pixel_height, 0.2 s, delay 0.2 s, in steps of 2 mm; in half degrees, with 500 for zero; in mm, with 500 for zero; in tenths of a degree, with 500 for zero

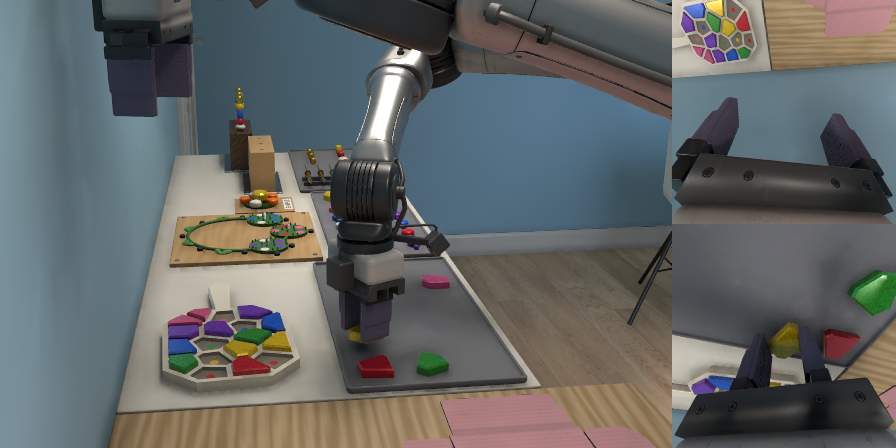R 35 458 1016, 0 100 0, 55 0 -84, 33. L -170 134 819, 0 100 0, -14 0 -99, 94. Base. Camera 1345, 0 31 95, 100 0 0

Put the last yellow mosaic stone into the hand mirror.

R306312455500528500492 L153092606 B500500500
